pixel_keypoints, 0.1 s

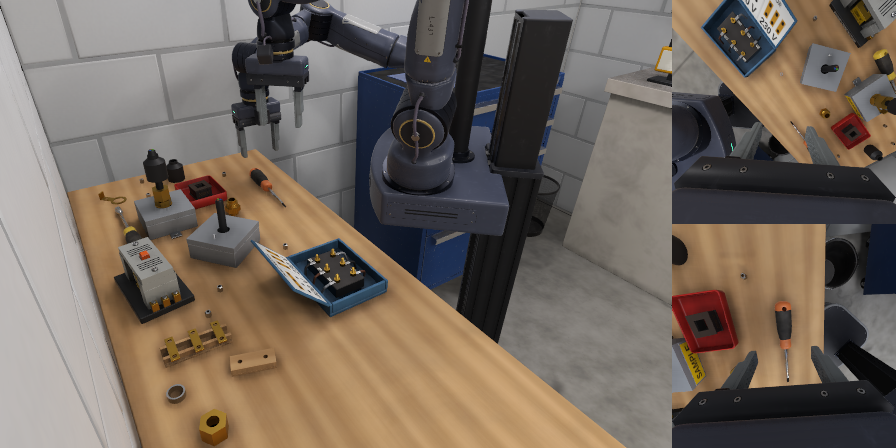R -195 -194 1175, 0 85 53, 85 -28 45, 76. L -110 -210 917, 0 84 54, -98 -10 16, 62. Base. Camera 1425, 0 -85 -53

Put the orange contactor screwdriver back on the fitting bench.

R418299485405375486439365486 L440251500 B500500500
